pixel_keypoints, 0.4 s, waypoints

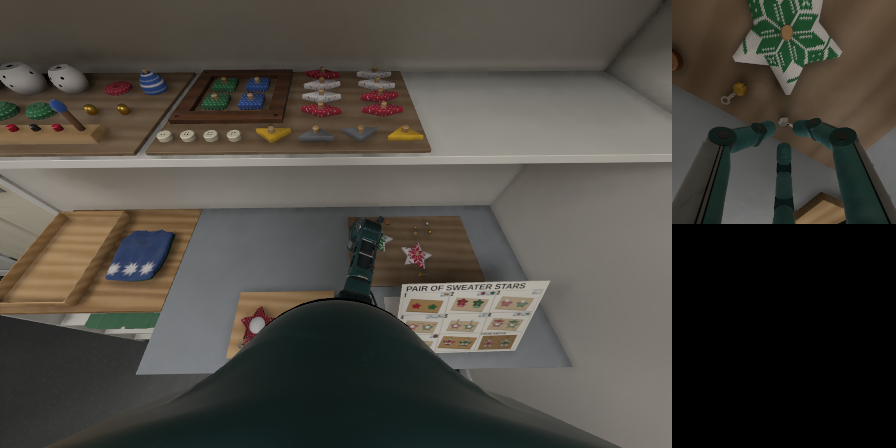R 97 94 934, -1 57 82, 8 82 -57, 24, tips 0 -20 152, 18 10 152, -17 10 152. Base. Camera 878, 0 -56 -83

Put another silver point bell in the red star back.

R525515532521529528523543529t500501500i499500500m499500500 B500500500
